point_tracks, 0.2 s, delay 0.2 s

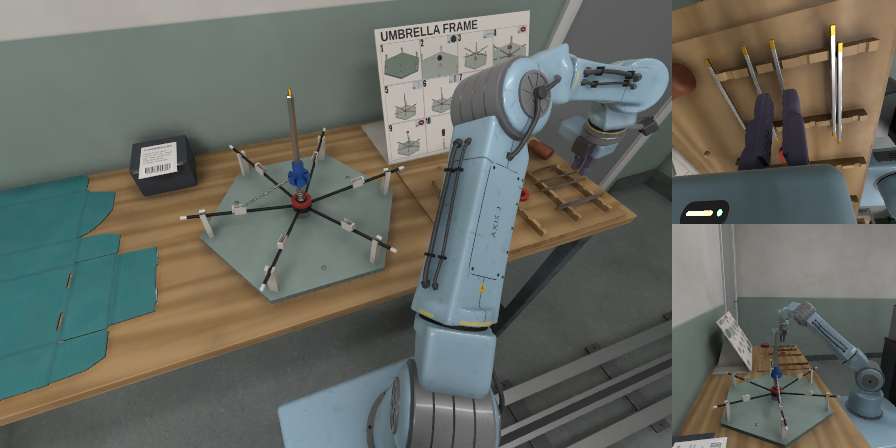R 542 -122 711, 20 60 77, 33 71 -63, 10. Base. Camera 1267, 0 -66 -75
0: (606.7, 121.2, 0.618)
1: (576.6, 163.3, 0.721)
2: (587.6, 171.5, 0.702)
base: (0.000, 0.000, 0.000)

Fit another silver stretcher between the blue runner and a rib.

0: (592.3, 137.0, 0.643)
1: (565.1, 175.5, 0.746)
2: (575.5, 183.7, 0.727)
